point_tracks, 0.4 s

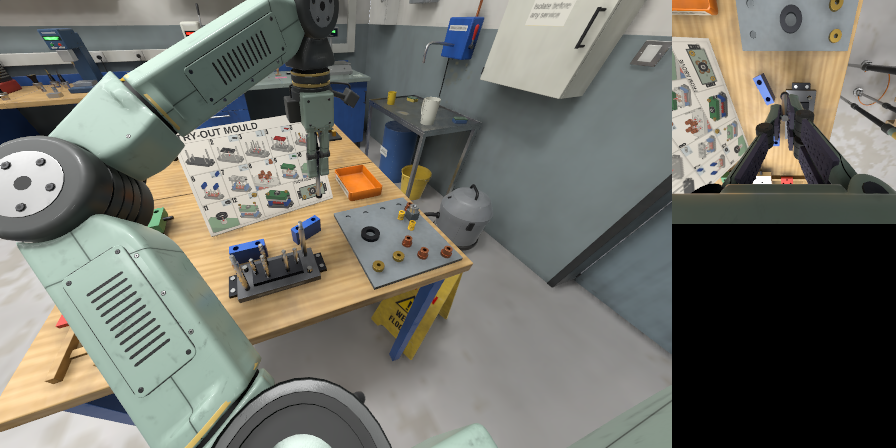R -41 -122 478, 0 72 69, 34 65 -68, 7. Base. Camera 495, 0 -74 -68
0: (311.7, 104.5, 0.395)
1: (314.1, 162.7, 0.487)
2: (317.7, 168.7, 0.469)
base: (0.000, 0.000, 0.000)

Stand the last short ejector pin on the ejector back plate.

0: (268.6, 130.9, 0.377)
1: (279.6, 186.6, 0.468)
2: (281.8, 193.7, 0.450)
